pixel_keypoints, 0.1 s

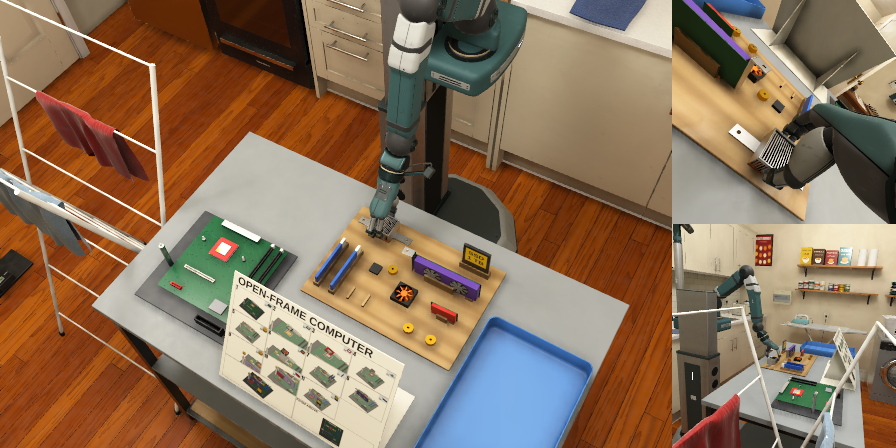R 127 2 1823, 9 56 82, -55 72 -43, 51, tips 15 14 124, 21 80 125, 4 80 125. Base. Camera 1547, -9 -57 -82

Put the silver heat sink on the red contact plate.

R546453494553484493542507496t501520497i500486498m500492499 B500500500
